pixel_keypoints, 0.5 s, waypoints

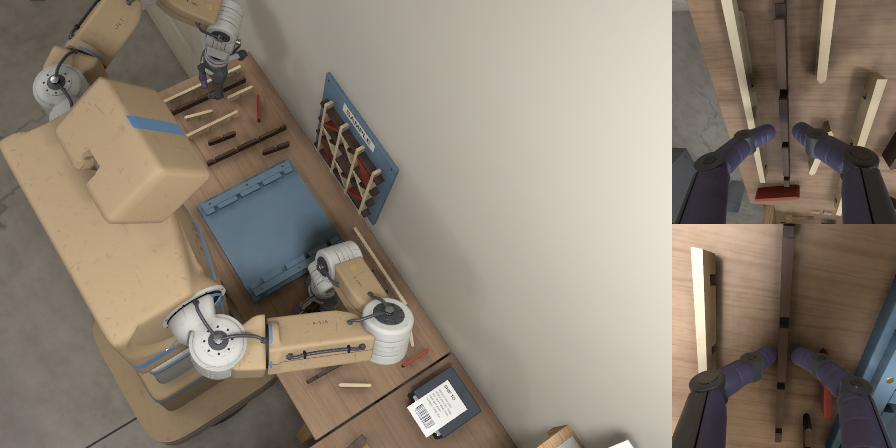R -41 189 1605, -10 35 93, -64 -74 21, 13, tips 0 -15 146, 0 15 147. L -336 -353 1757, -31 35 89, 52 84 -15, 14, tips 0 16 146, 0 -15 146. Base. Camera 2444, 10 -36 -93

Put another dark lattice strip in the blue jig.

R486596500484620501480610499t500505500i500496500 L379261500t500500500i500501500 B500500500
